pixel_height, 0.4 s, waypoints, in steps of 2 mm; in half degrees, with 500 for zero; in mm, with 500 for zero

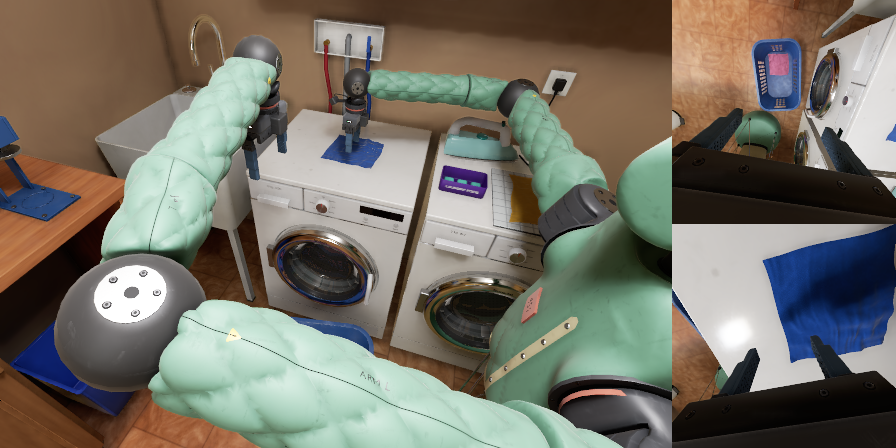R 79 611 1084, 0 100 0, 36 0 93, 72. L -136 423 666, 0 100 0, 38 0 93, 110. Camera 1549, 2 68 74, 100 -3 0

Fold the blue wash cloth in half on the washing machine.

R351160432500499500458 L268159563
